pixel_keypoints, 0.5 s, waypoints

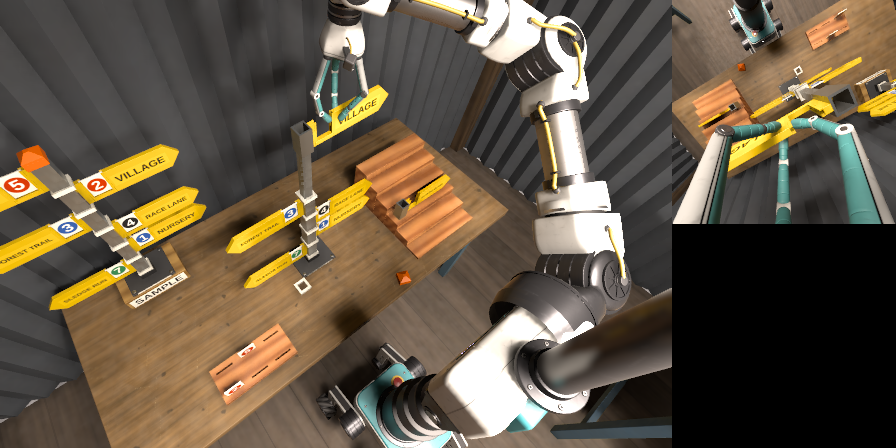R -1 -244 768, -7 57 82, -93 -34 15, 14, tips 0 -11 199, 16 9 199, -10 5 199. Base. Camera 1104, 3 -53 -84

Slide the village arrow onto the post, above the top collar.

R502324623502387610494383607t498519493i484489494m522481488 B500500500
